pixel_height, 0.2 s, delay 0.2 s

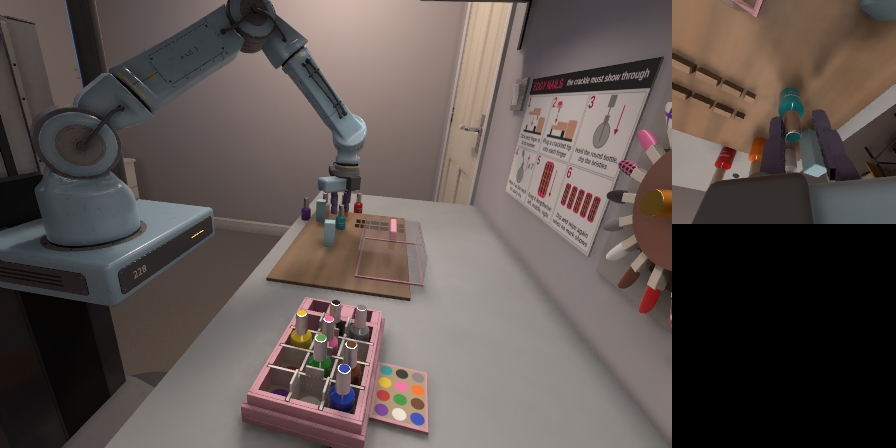R 38 275 843, 0 100 -1, -82 -1 -57, 27. Base. Camera 342, 2 36 93, 100 -6 0

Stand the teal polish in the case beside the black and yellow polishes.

R343207067500500500473 B500500500
